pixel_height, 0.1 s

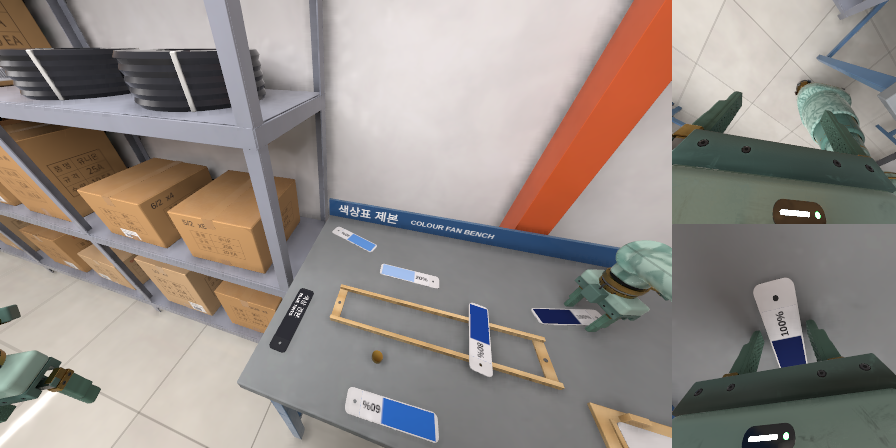R 653 564 311, 0 100 -1, -3 -1 -100, 60. L -463 449 98, 0 100 0, 98 0 20, 110. Base. Head -11 39. Camera 576, 0 63 78, 100 0 0

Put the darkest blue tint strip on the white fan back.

R580314011500500500477 L046402127 B500500500
